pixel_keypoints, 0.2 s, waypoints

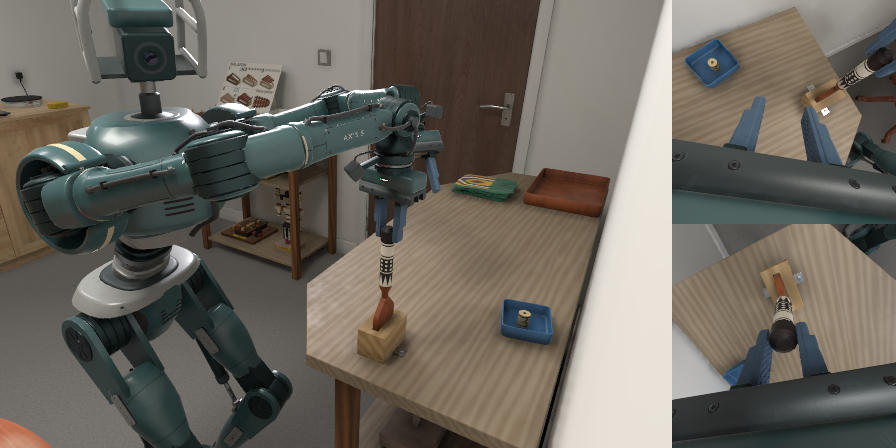R 97 15 843, -1 91 41, -74 -28 61, 26. L 185 -76 966, 19 95 -25, -95 12 -28, 40. Base. Camera 608, 1 -91 -40

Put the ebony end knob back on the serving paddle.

R556418499556518498547506501 L574367500 B500500500
